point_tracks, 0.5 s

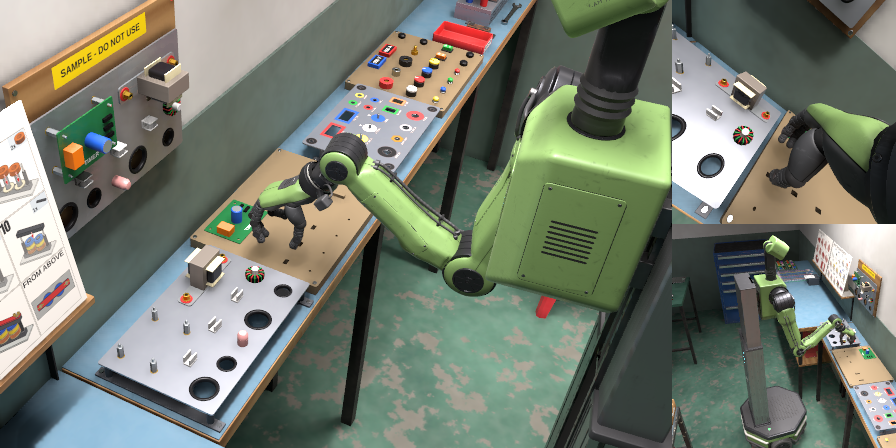R -104 25 1456, -7 78 62, -94 -26 23, 44, tips 15 18 124, 24 76 126, 6 76 125, -10 40 66. Base. Camera 1011, 8 -77 -63
0: (279.0, 183.2, 1.381)
1: (293.7, 241.9, 1.448)
2: (261.2, 232.4, 1.463)
3: (0.015, 0.018, 0.124)
4: (0.024, 0.076, 0.126)
5: (0.006, 0.076, 0.125)
6: (-0.010, 0.040, 0.066)
base: (0.000, 0.000, 0.000)

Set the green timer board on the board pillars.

0: (270.4, 176.2, 1.395)
1: (283.8, 232.8, 1.466)
2: (255.2, 224.0, 1.479)
3: (0.015, 0.022, 0.124)
4: (0.024, 0.073, 0.126)
5: (0.006, 0.075, 0.125)
base: (0.000, 0.000, 0.001)
